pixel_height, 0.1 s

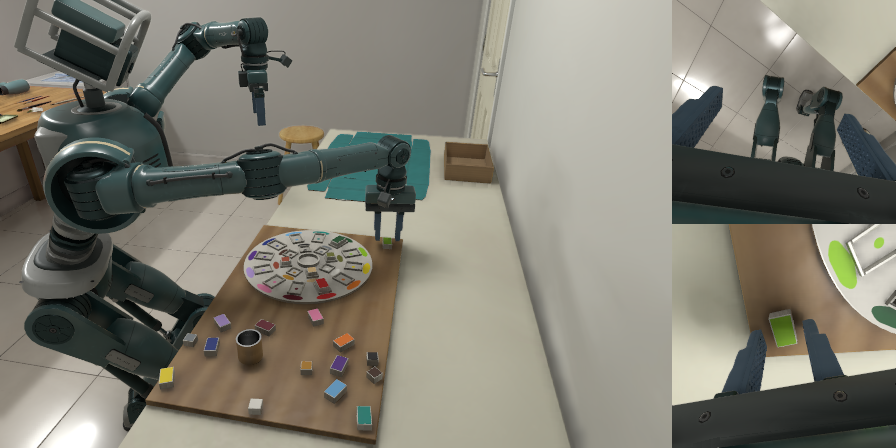R 127 565 968, 0 100 0, -100 0 4, 36. L -205 356 1249, 0 100 0, 24 0 -97, 110. Base. Camera 607, 0 48 87, 100 -1 0

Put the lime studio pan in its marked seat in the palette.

R387237033499500499493 L258113251 B500500500
